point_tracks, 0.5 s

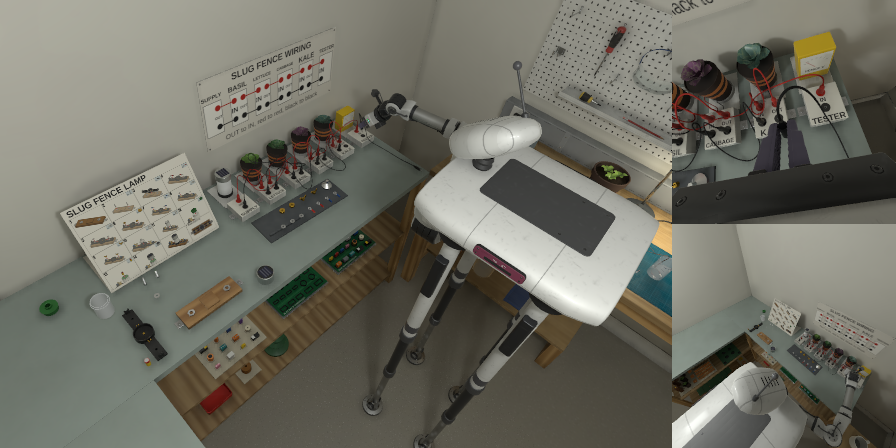R 113 -415 1881, -51 15 85, 71 -49 51, 10. Base. Camera 2166, 9 -65 -76
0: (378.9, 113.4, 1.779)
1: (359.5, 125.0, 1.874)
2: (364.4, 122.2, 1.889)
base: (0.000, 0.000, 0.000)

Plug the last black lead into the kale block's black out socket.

0: (368.4, 130.0, 1.843)
1: (347.1, 131.9, 1.928)
2: (350.3, 130.0, 1.939)
